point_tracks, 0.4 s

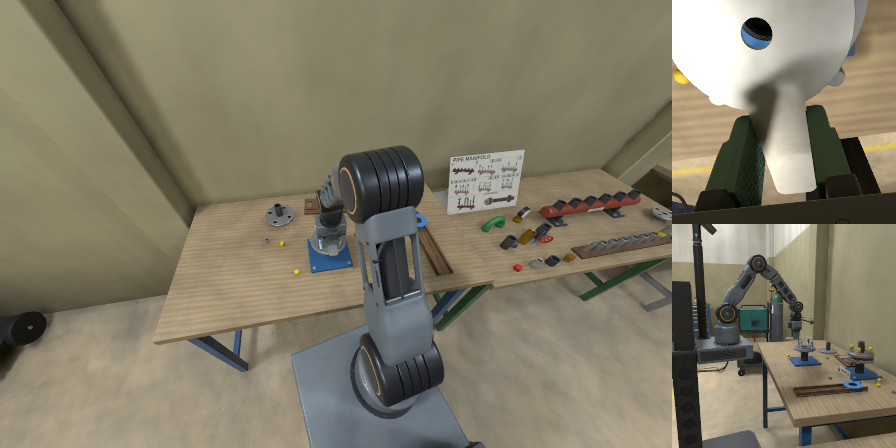R -18 58 787, 0 68 73, 98 -13 12, 32. Base. Head -21 48. Camera 1610, 0 -67 -74
0: (329.5, 215.4, 0.699)
1: (322.7, 240.4, 0.784)
2: (337.2, 238.4, 0.790)
base: (0.000, 0.000, 0.000)
head: (-0.365, 0.833)

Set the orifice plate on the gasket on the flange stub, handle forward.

0: (329.9, 217.5, 0.706)
1: (327.5, 241.3, 0.794)
2: (333.1, 240.5, 0.796)
